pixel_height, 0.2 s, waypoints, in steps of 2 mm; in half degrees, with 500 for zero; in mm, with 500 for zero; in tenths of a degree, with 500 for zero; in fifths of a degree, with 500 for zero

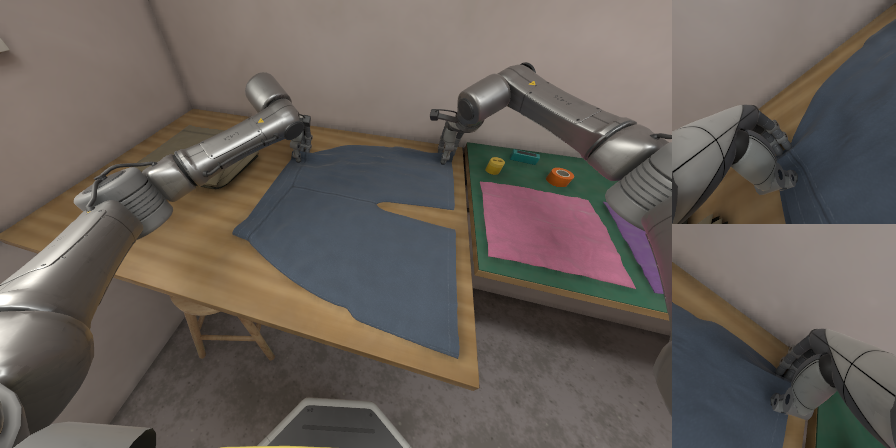R 325 430 671, 0 100 0, 28 0 96, 28, tips 15 27 134, 25 71 136, 7 70 135, -11 70 131. L -104 430 680, 0 100 1, -28 1 -96, 31, tips 15 -26 134, 25 -74 136, 6 -74 136, -11 -70 131. Base. Head 3 48. Camera 1227, 0 74 67, 100 0 0

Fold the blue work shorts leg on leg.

R442156397500500500492t500503500i500494499m500495500r500495500 L300154397499500500491t501495500i500506500m500506500r500505500 B500500500
